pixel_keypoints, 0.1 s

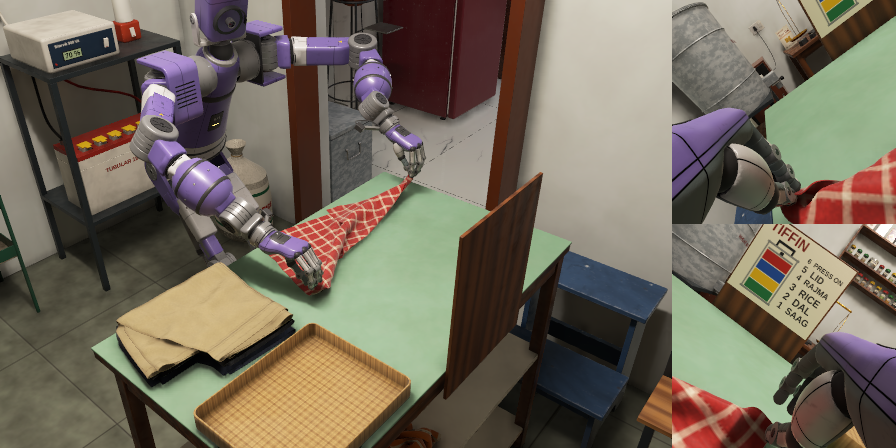R -59 127 1495, 42 87 26, 74 -16 -65, 19, tips 15 31 124, 21 66 126, 3 64 126, -14 67 124. L 218 -150 1877, 22 90 37, -72 -11 69, 0, tips 14 -44 124, 22 -51 126, 6 -50 127, -12 -47 122. Base. Camera 1766, -2 -84 -54

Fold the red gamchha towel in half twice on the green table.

R451503494463573500483569490t499486500i500510499m502511500r502506498 L566363500t506466481i496521489m499513493r500500500
